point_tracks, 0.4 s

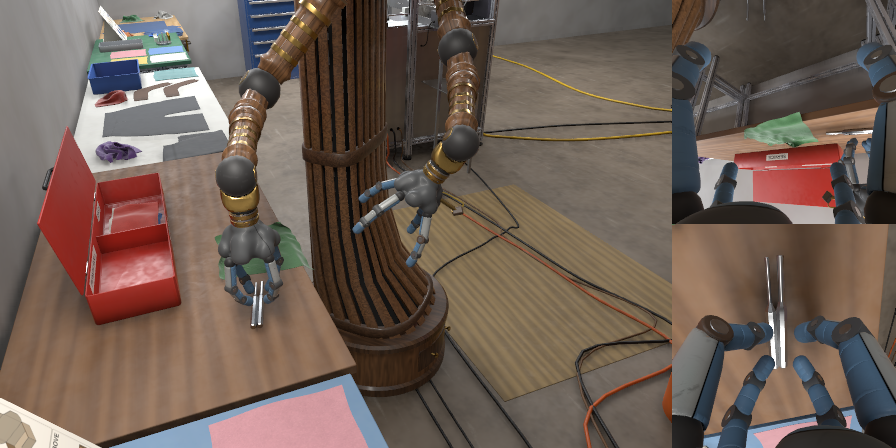R -174 152 1124, 8 88 47, 75 25 -61, 41, tips 0 -31 179, 30 0 179, 0 30 179, -30 0 179. L 130 10 1265, -54 69 49, 49 73 -48, 195, tips 0 109 179, 110 0 179, 0 -110 179, -110 0 179. Base. Camera 1599, -3 -86 -51
0: (249.0, 244.9, 1.068)
1: (248.9, 286.1, 1.142)
2: (266.8, 295.2, 1.106)
3: (0.000, -0.031, 0.179)
4: (0.030, 0.000, 0.179)
5: (0.000, 0.030, 0.179)
6: (-0.030, 0.000, 0.179)
10: (415.5, 193.3, 1.207)
11: (410.4, 259.4, 1.214)
12: (364.1, 197.3, 1.317)
13: (0.000, 0.109, 0.179)
14: (0.110, 0.000, 0.179)
15: (0.000, -0.110, 0.179)
16: (-0.110, 0.000, 0.179)
base: (0.000, 0.000, 0.000)

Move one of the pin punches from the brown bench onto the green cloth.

0: (250.1, 240.0, 1.082)
1: (251.3, 282.5, 1.156)
2: (273.2, 290.9, 1.108)
3: (0.000, -0.037, 0.179)
4: (0.037, 0.000, 0.179)
5: (0.000, 0.037, 0.179)
6: (-0.037, 0.000, 0.179)
10: (415.5, 193.2, 1.207)
11: (410.4, 259.3, 1.214)
12: (364.2, 197.2, 1.317)
